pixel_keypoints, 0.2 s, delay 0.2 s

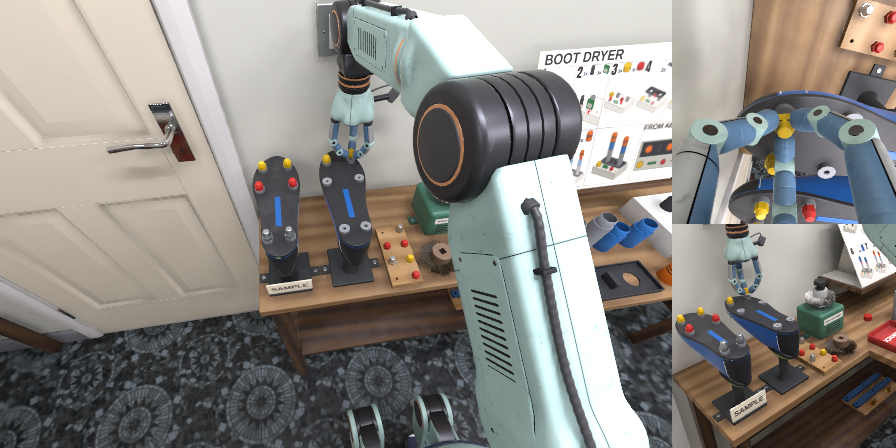R 35 -169 685, 1 61 79, -15 78 -61, 12, tips 0 -13 146, 12 7 146, -12 8 146. Base. Head -9 52. Camera 647, 0 -62 -79

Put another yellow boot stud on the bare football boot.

R516322511515390504512398516t500510495i488492494m513493493 B500500500
